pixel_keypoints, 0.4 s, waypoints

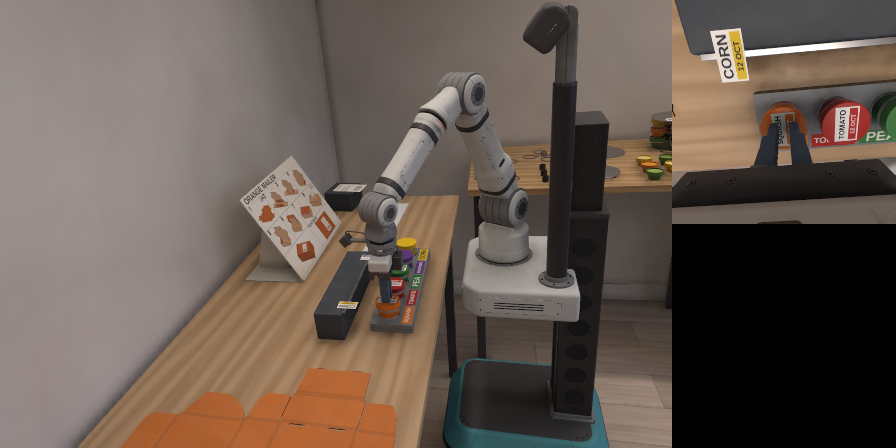R 122 171 1216, 13 91 40, 27 -42 87, 13. Base. Camera 730, -13 -91 -39

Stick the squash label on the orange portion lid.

R534529488538601488541590488 B500500500
